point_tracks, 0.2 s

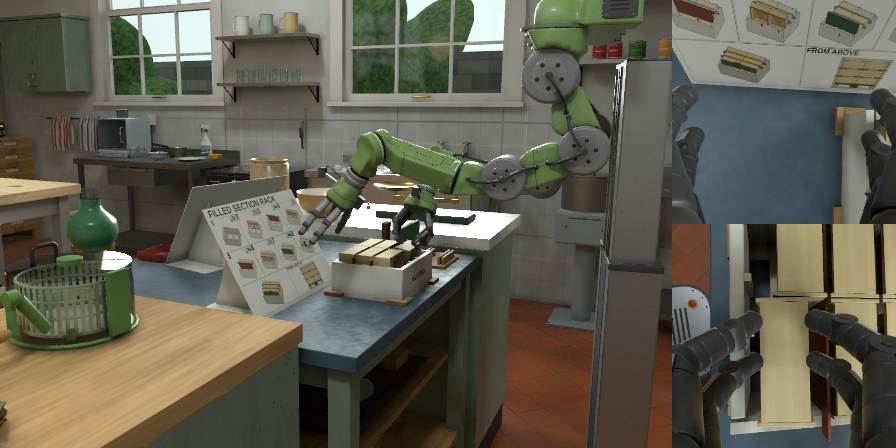R 203 49 1849, -34 91 -24, -89 -23 40, 30, tips 18 -23 147, 18 23 146, -18 26 147, -18 -25 147. L -37 15 1643, -52 77 38, 41 -17 90, 126, tips 18 71 147, 18 -71 146, -18 -74 146, -18 74 147. Base. Camera 520, 0 -98 -18
0: (420.4, 201.9, 1.877)
1: (415.5, 242.6, 1.839)
2: (398.9, 238.3, 1.859)
3: (0.018, -0.023, 0.147)
4: (0.018, 0.023, 0.146)
5: (-0.018, 0.026, 0.147)
6: (-0.018, -0.025, 0.147)
10: (345.5, 191.2, 1.597)
11: (332.3, 223.9, 1.708)
12: (307.3, 234.1, 1.577)
13: (0.018, 0.071, 0.147)
14: (0.018, -0.071, 0.146)
15: (-0.018, -0.074, 0.146)
16: (-0.018, 0.074, 0.147)
base: (0.000, 0.000, 0.000)

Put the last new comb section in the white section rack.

0: (420.2, 202.1, 1.877)
1: (415.3, 242.8, 1.839)
2: (398.7, 238.5, 1.859)
4: (0.018, 0.023, 0.147)
5: (-0.018, -0.007, 0.134)
6: (-0.018, 0.007, 0.134)
10: (345.7, 191.1, 1.597)
11: (332.4, 223.9, 1.708)
12: (307.4, 234.0, 1.577)
16: (-0.018, 0.075, 0.146)
